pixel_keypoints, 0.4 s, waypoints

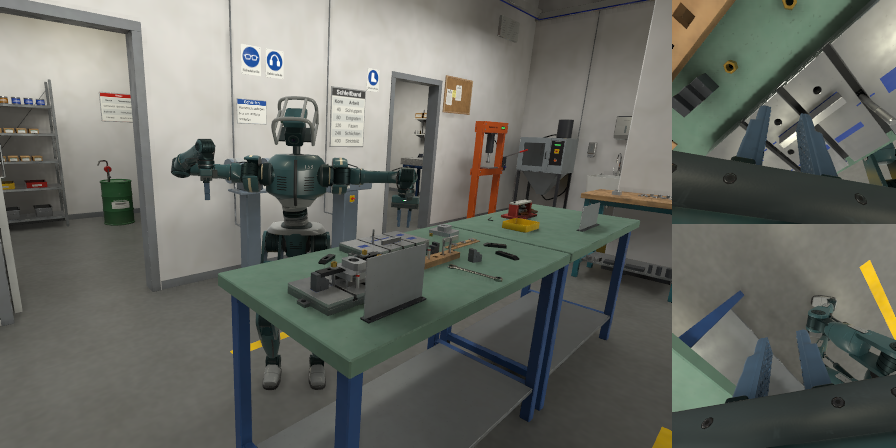R -544 -116 1637, -3 97 23, -30 -23 93, 26. L 287 1 1646, -4 97 23, -97 -10 24, 28. Base. Camera 502, 3 -97 -23

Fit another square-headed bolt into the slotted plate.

R370415500 L591462493583504487594504500 B500500500
